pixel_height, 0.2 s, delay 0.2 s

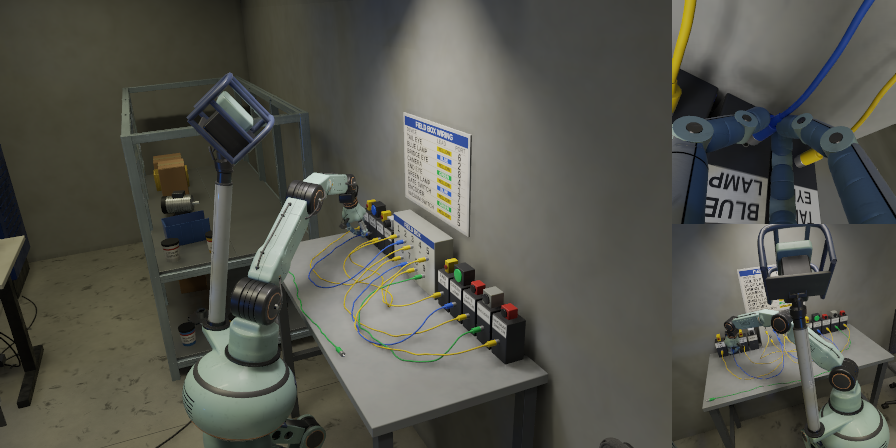R 38 873 2108, 20 93 31, -51 -17 85, 5, tips 0 -22 145, 3 0 145, -6 2 147. Base. Camera 937, -3 37 93, 100 7 0

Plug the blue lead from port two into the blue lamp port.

R360231064500500500518t500520491i473486477m531484475 B500500500
